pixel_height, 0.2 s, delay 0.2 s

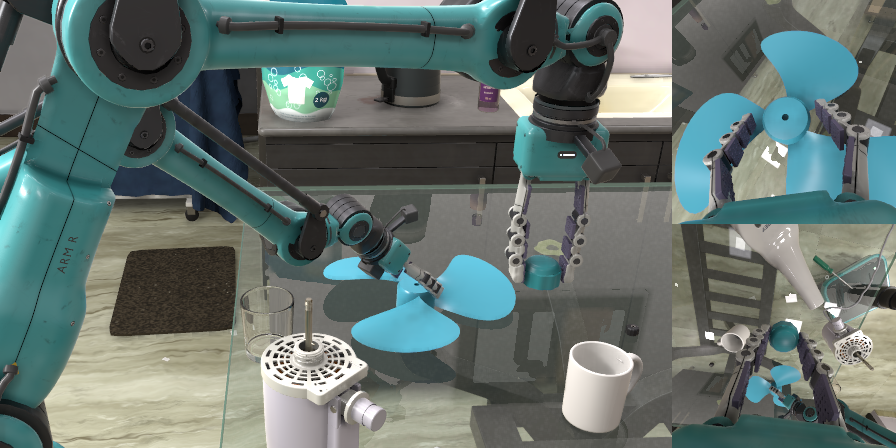R 233 405 763, 0 100 0, -100 0 -2, 41. L 156 712 1265, 52 71 49, 69 0 -73, 88. Camera 769, 1 43 90, 100 -1 0

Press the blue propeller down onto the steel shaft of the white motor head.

R542262364500500500490 L415280055500500500460
